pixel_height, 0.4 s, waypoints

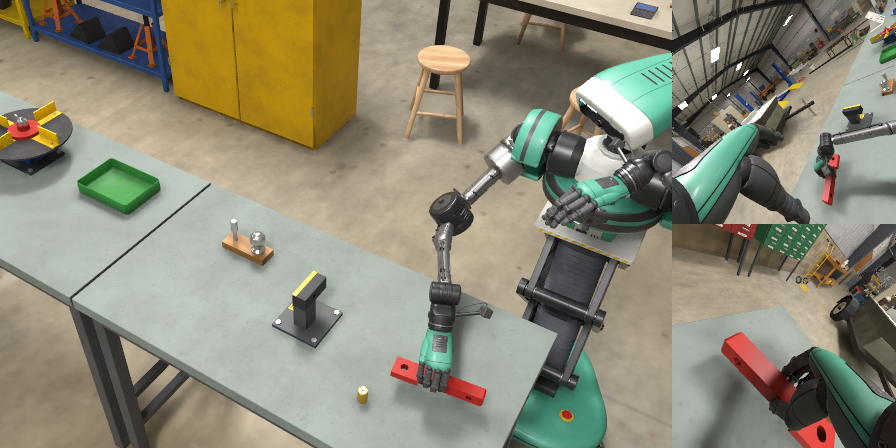R 284 1420 1034, -1 100 1, -15 1 -99, 25, tips 18 27 124, 21 69 126, 4 65 126, -13 61 121, -28 62 110. L 533 1016 1163, -38 91 -17, 88 41 24, 96, tips 15 12 123, 21 -106 124, 4 -106 125, -13 -107 122, -28 -104 102. Base. Camera 1482, 2 66 75, 100 -2 0

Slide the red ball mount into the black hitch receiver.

R438375075500499500485t506554464i500465484m501481492r502493498 L567220467500500501500 B500500500
